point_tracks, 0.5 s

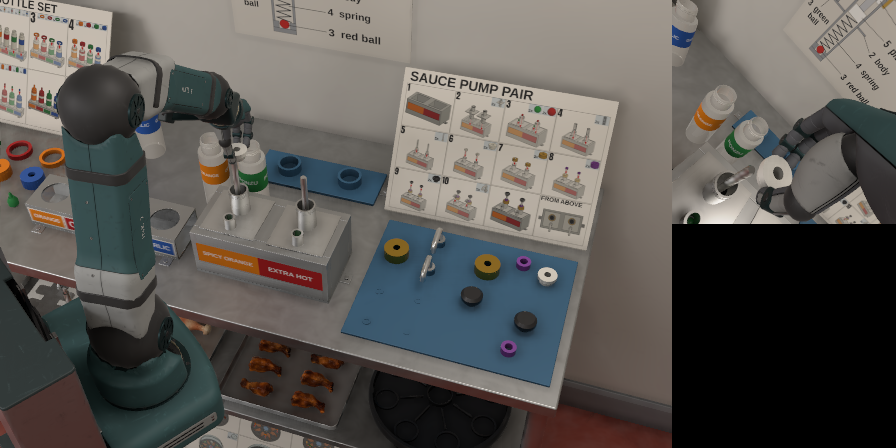R -182 -138 1659, 4 70 71, 24 -70 68, 32, tips 15 22 124, 21 69 125, 4 68 126. Base. Camera 1350, -3 -70 -71
0: (227.3, 94.2, 1.573)
1: (230.6, 156.3, 1.641)
2: (239.6, 138.1, 1.676)
3: (0.015, 0.022, 0.124)
4: (0.021, 0.069, 0.125)
5: (0.004, 0.068, 0.126)
base: (0.000, 0.000, 0.000)

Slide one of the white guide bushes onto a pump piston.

0: (222.6, 95.5, 1.590)
1: (227.4, 154.2, 1.663)
2: (233.4, 141.2, 1.688)
3: (0.015, 0.026, 0.124)
4: (0.021, 0.067, 0.125)
5: (0.004, 0.066, 0.125)
